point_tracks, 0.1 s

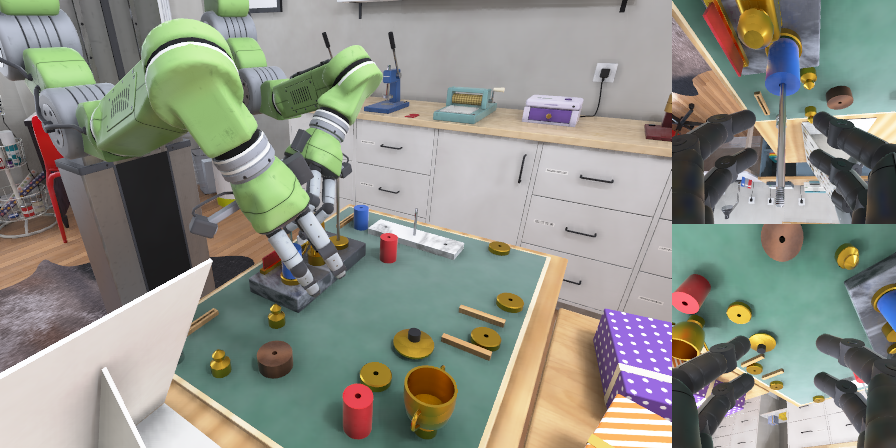R -28 49 499, 41 73 55, -39 -41 83, 53, tips 19 -35 147, 18 35 147, -18 34 146, -18 -35 147. L -81 -5 618, -43 90 -3, 71 31 -63, 47, tips 18 31 147, 18 -31 147, -18 -31 146, -18 32 147. Base. Camera 424, -1 -90 -45
0: (264.8, 188.1, 0.433)
1: (323.5, 277.0, 0.468)
2: (303.4, 248.4, 0.529)
3: (0.019, -0.035, 0.147)
4: (0.018, 0.035, 0.147)
5: (-0.018, 0.034, 0.146)
6: (-0.018, -0.035, 0.147)
10: (316.2, 151.0, 0.622)
11: (297.3, 226.6, 0.597)
12: (270.7, 213.6, 0.640)
13: (0.018, 0.031, 0.147)
14: (0.018, -0.031, 0.147)
15: (-0.018, -0.031, 0.146)
16: (-0.018, 0.032, 0.147)
base: (0.000, 0.000, 0.000)

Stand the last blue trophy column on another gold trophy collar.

0: (264.6, 188.0, 0.433)
1: (323.5, 277.0, 0.468)
2: (303.2, 248.3, 0.529)
3: (0.019, -0.036, 0.147)
6: (-0.018, -0.034, 0.147)
10: (320.6, 123.6, 0.612)
11: (302.3, 199.2, 0.586)
12: (273.8, 188.0, 0.627)
13: (0.018, 0.032, 0.147)
16: (-0.018, 0.031, 0.147)
